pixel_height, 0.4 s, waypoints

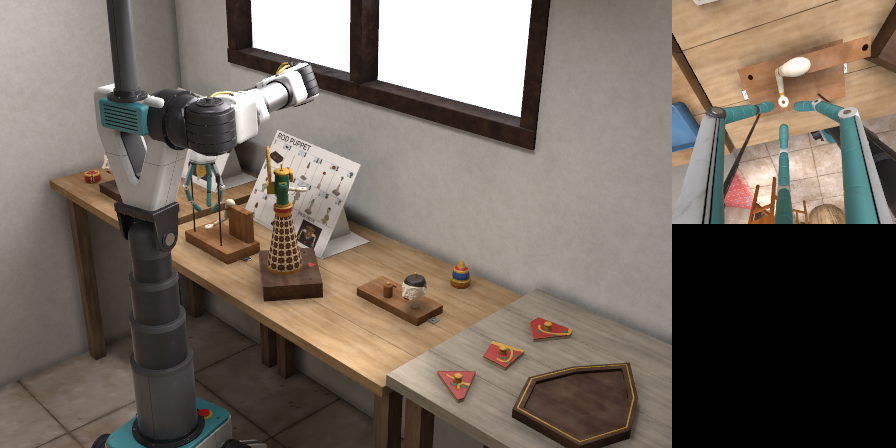R -385 973 2257, 0 100 -1, -3 -1 -100, 36, tips 0 -24 200, 21 12 199, -21 12 200. Base. Camera 1104, 0 42 91, 100 0 0

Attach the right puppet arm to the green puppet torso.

R208225068500500500500i500499501m500500500
